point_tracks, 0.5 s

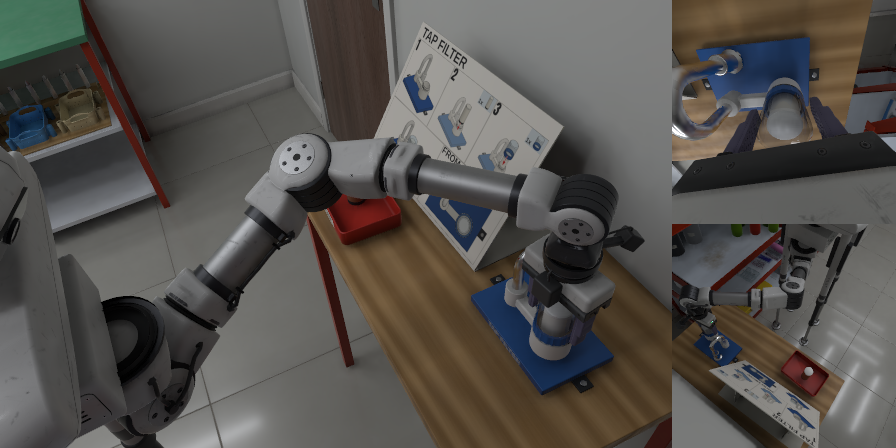R 317 133 814, 15 67 73, 50 58 -64, 70. Camera 840, -14 -68 -72
0: (568.2, 264.2, 0.727)
1: (532.8, 294.9, 0.843)
2: (579.6, 337.7, 0.786)

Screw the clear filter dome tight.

0: (567.8, 263.7, 0.727)
1: (522.5, 314.7, 0.823)
2: (588.1, 316.1, 0.806)
